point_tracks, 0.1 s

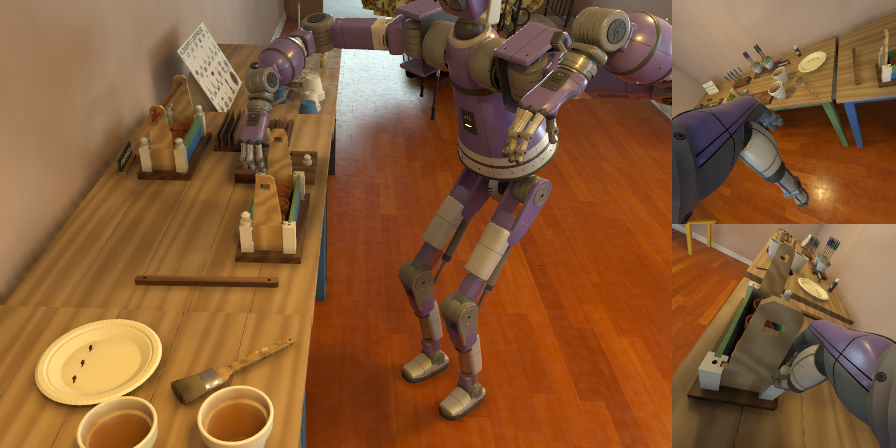R -193 -156 1672, 10 88 47, -29 48 -83, 12, tips 13 37 125, 22 63 125, 3 66 123, -13 74 122. L 351 -142 1131, -1 85 53, 83 -29 47, 96, tips 15 12 123, 21 -106 124, 4 -106 125, -13 -107 122. Base. Camera 1663, 1 -85 -53
0: (255.1, 121.0, 1.615)
1: (264.6, 161.6, 1.685)
2: (259.9, 166.6, 1.658)
3: (0.013, 0.037, 0.125)
4: (0.022, 0.063, 0.125)
5: (0.003, 0.066, 0.123)
6: (-0.013, 0.074, 0.122)
10: (543.0, 79.3, 1.067)
11: (552.2, 137.0, 1.158)
12: (507.9, 151.6, 1.103)
13: (0.015, 0.012, 0.123)
14: (0.021, -0.106, 0.124)
15: (0.004, -0.106, 0.125)
16: (-0.013, -0.107, 0.122)
base: (0.000, 0.000, 0.000)

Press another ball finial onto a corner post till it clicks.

0: (255.0, 121.3, 1.616)
1: (264.4, 162.1, 1.685)
2: (260.1, 166.6, 1.660)
3: (0.010, 0.031, 0.126)
4: (0.022, 0.067, 0.125)
5: (0.003, 0.071, 0.123)
6: (-0.012, 0.073, 0.122)
10: (542.9, 79.2, 1.067)
11: (552.2, 136.9, 1.158)
12: (507.9, 151.5, 1.103)
